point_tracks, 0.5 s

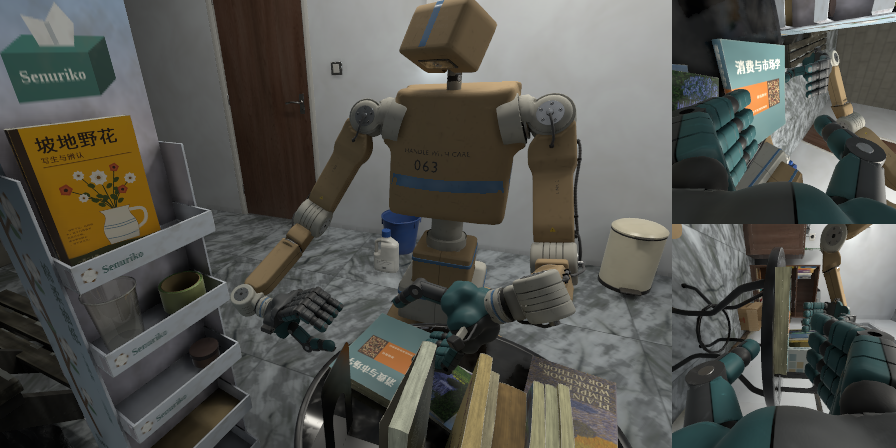R -24 274 955, 89 20 -41, 0 -90 -44, 71, tips 0 -50 180, 43 47 184, 14 47 184, -14 47 184, -43 47 184. L 173 214 780, -60 37 71, -51 -86 1, 90, tips 0 59 181, 43 -56 184, 14 -56 184, -14 -56 184, -43 -56 184. Camera 1278, -6 -91 -40
0: (286.9, 314.6, 1.004)
1: (325.8, 342.0, 0.975)
2: (325.4, 314.7, 0.935)
3: (0.000, -0.050, 0.180)
4: (0.043, 0.047, 0.184)
5: (0.014, 0.047, 0.184)
6: (-0.014, 0.047, 0.184)
7: (-0.043, 0.047, 0.184)
10: (464.9, 312.8, 0.695)
11: (403.4, 301.4, 0.781)
12: (429.9, 346.2, 0.780)
13: (0.000, 0.059, 0.181)
14: (0.043, -0.056, 0.184)
15: (0.014, -0.056, 0.184)
16: (-0.014, -0.056, 0.184)
17: (-0.043, -0.056, 0.184)

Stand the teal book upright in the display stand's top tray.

0: (293.6, 316.7, 0.993)
1: (333.1, 344.4, 0.963)
2: (333.0, 316.9, 0.923)
10: (461.9, 334.7, 0.719)
11: (402.4, 321.3, 0.804)
12: (428.2, 364.9, 0.803)
13: (0.000, 0.060, 0.181)
14: (0.043, -0.057, 0.183)
